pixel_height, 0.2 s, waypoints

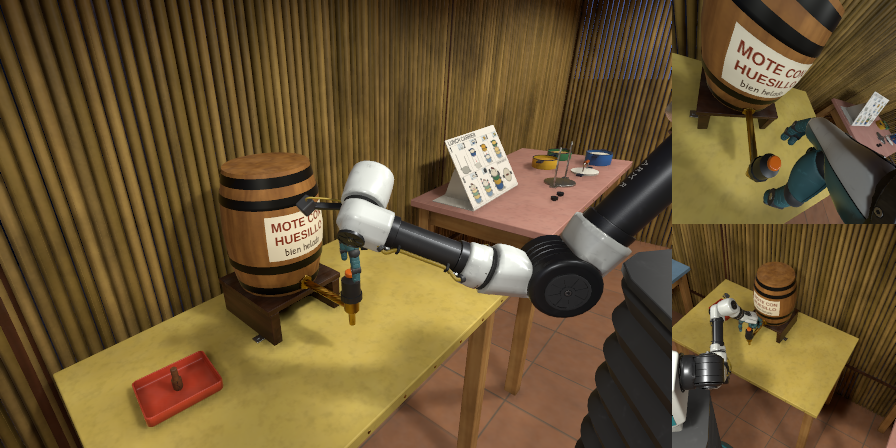R 13 395 696, 0 100 0, -13 0 99, 78, tips 14 0 124, 24 93 125, 7 93 125, -10 41 60, -22 39 55. Base. Camera 621, -2 40 92, 100 5 0

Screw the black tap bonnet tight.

R363253245500481500501t500500500i500500500m500501500r500499504l500499502 B499500500
